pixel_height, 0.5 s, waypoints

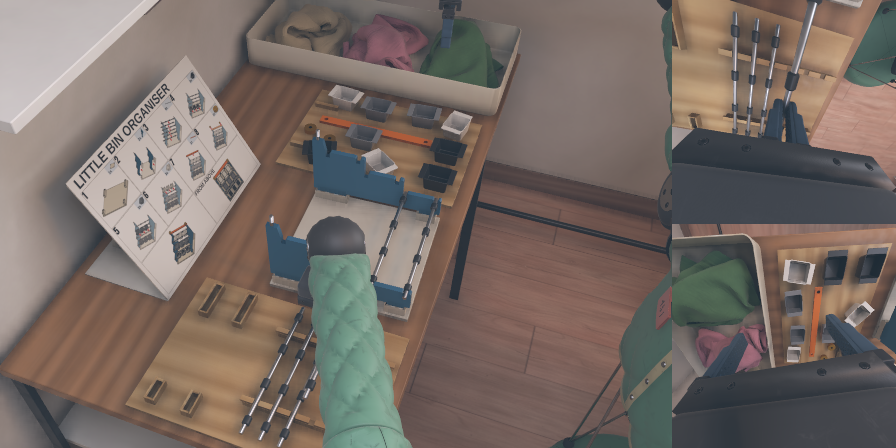R 243 845 1392, 0 100 0, -18 0 -98, 110. L -5 975 678, -1 100 0, 94 1 -35, 7. Camera 1105, 0 73 69, 100 0 0

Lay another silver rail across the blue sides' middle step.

R446027259500500500500 L361247176500497500493
